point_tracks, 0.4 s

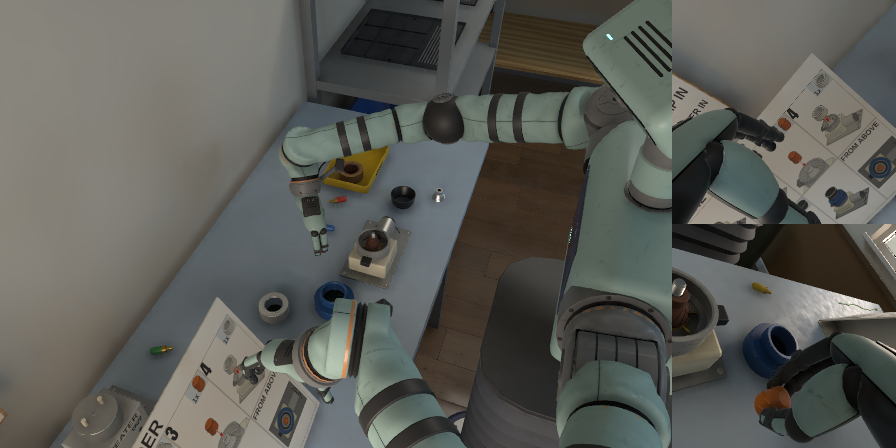R -34 42 1223, 5 68 73, 14 72 -68, 13, tips 11 26 104, 20 52 105, 5 52 105. L -57 204 750, 4 69 73, 93 24 -28, 81, tips 13 10 103, 18 -89 104, 3 -90 105. Base. Camera 990, -4 -69 -73
0: (314.0, 202.1, 1.136)
1: (317.4, 237.3, 1.234)
2: (319.4, 249.2, 1.211)
3: (0.011, 0.026, 0.104)
4: (0.020, 0.052, 0.105)
5: (0.005, 0.052, 0.105)
10: (280.3, 331.0, 0.663)
11: (326.8, 396.0, 0.736)
12: (255.1, 370.9, 0.764)
13: (0.013, 0.010, 0.103)
14: (0.018, -0.089, 0.104)
15: (0.003, -0.090, 0.105)
base: (0.000, 0.000, 0.000)

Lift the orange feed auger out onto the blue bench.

0: (309.8, 206.1, 1.142)
1: (314.4, 243.0, 1.236)
2: (314.1, 250.3, 1.223)
3: (0.014, 0.042, 0.099)
4: (0.019, 0.042, 0.102)
5: (0.005, 0.046, 0.102)
10: (280.4, 331.1, 0.663)
11: (326.9, 396.1, 0.736)
12: (255.2, 370.9, 0.764)
